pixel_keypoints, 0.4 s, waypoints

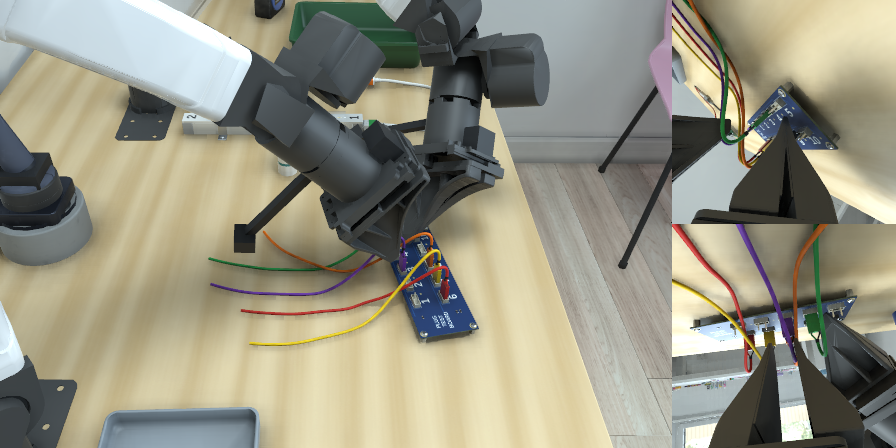R 50 24 685, 68 45 58, -21 -63 74, 19. L 79 11 746, -15 98 -12, 73 19 65, 0. Camera 514, 1 -76 -65

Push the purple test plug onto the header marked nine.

R466450502553552501543517501 L583360500575516500563511500
